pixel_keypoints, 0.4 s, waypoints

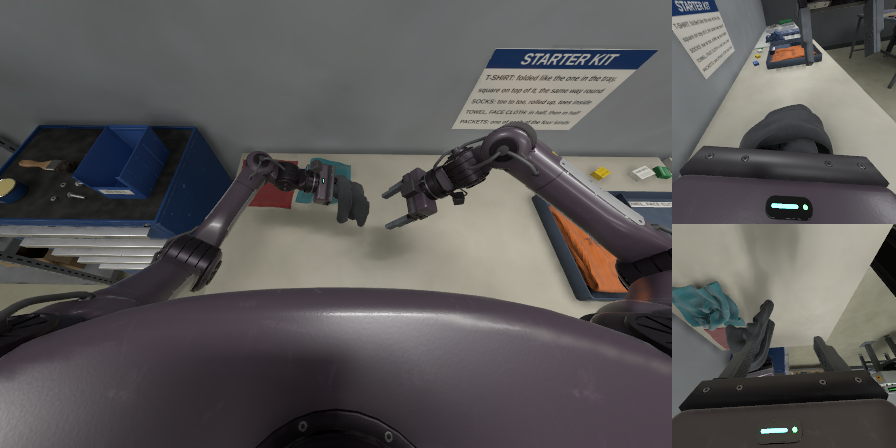R 143 -38 605, -58 36 73, 1 90 -44, 84. L 56 -102 696, 94 15 31, -7 97 -24, 9. Base. Head 0 63. Camera 815, 0 -45 -89

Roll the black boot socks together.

R590446502550454502554504502 L480438501517458499517441502 B500500500 E500500
